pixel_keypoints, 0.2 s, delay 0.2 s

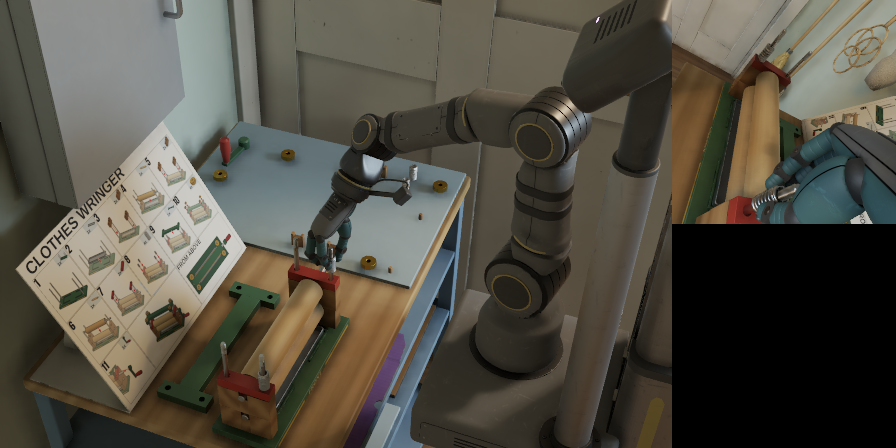R -9 58 1597, 3 76 65, -80 41 -44, 10, tips 12 26 104, 18 48 106, 3 48 105. Base. Camera 1249, -1 -76 -65

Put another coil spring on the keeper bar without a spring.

R491481508499561507489569509t500505499i500496499m500499499 B500500500
